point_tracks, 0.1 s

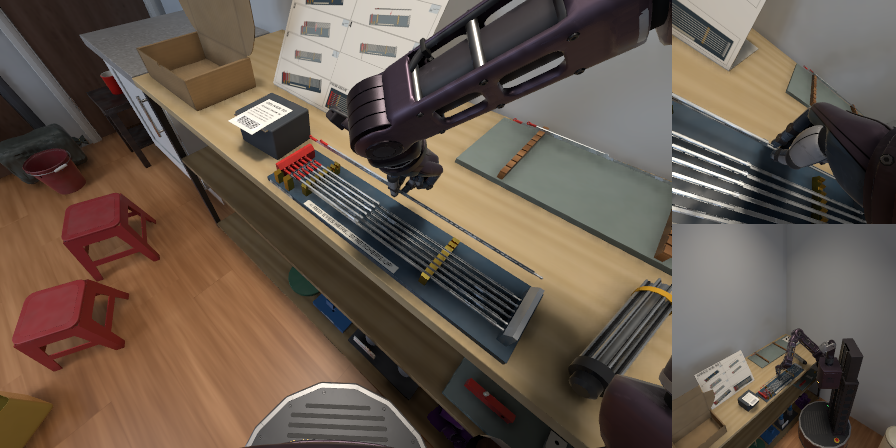R 105 -60 460, -5 55 83, 80 -47 36, 1, tips 12 31 105, 20 43 106, 5 46 105, -8 34 52, -18 34 47. Base. Head 2 52. Camera 1146, 0 -62 -79
0: (420.7, 125.8, 0.360)
1: (393.9, 189.7, 0.456)
2: (403.0, 184.3, 0.463)
3: (0.012, 0.031, 0.105)
4: (0.020, 0.043, 0.106)
5: (0.005, 0.046, 0.105)
6: (-0.008, 0.034, 0.052)
7: (-0.018, 0.034, 0.047)
base: (0.000, 0.000, 0.000)
head: (0.035, 0.907)

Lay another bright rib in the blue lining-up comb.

0: (413.8, 137.1, 0.367)
1: (388.9, 197.5, 0.463)
2: (397.5, 192.4, 0.471)
3: (0.013, 0.035, 0.104)
4: (0.020, 0.044, 0.105)
5: (0.005, 0.044, 0.104)
